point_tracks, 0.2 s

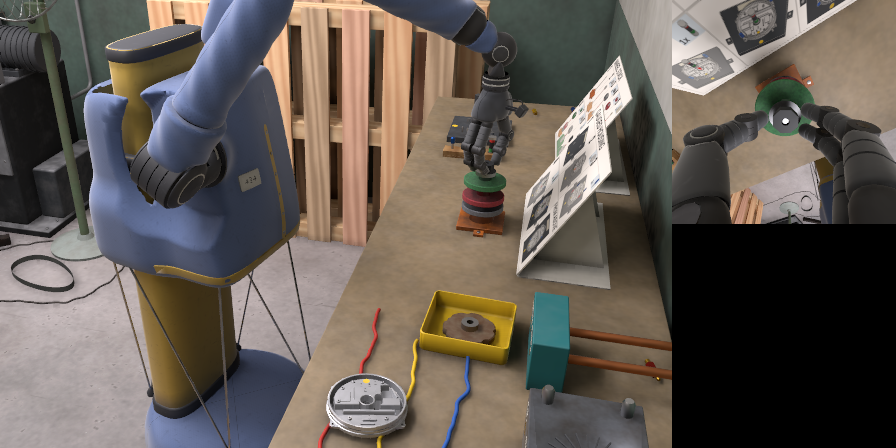R 359 -149 1673, 1 88 47, -75 32 -58, 41, tips 0 -32 176, 15 31 178, -15 32 178. Base. Camera 820, -1 -88 -47
0: (491.7, 111.5, 1.617)
1: (494.8, 156.6, 1.691)
2: (478.7, 163.5, 1.655)
3: (0.000, -0.032, 0.176)
4: (0.015, 0.031, 0.178)
5: (-0.015, 0.032, 0.178)
base: (0.000, 0.000, 0.000)

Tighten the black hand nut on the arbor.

0: (491.4, 111.4, 1.617)
1: (492.9, 157.4, 1.687)
2: (480.2, 162.7, 1.659)
3: (0.000, -0.023, 0.176)
4: (0.015, 0.021, 0.178)
5: (-0.015, 0.022, 0.178)
